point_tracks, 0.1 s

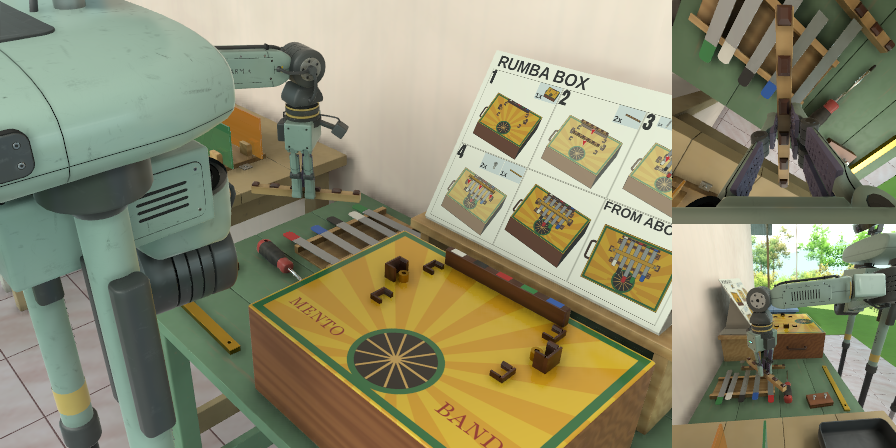R -61 -74 1337, 1 86 50, -19 50 -85, 15. Base. Camera 737, 0 -87 -50
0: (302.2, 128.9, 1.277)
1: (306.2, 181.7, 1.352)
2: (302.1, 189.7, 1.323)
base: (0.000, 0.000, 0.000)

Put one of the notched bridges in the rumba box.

0: (304.5, 127.1, 1.257)
1: (308.8, 182.8, 1.325)
2: (303.7, 187.1, 1.309)
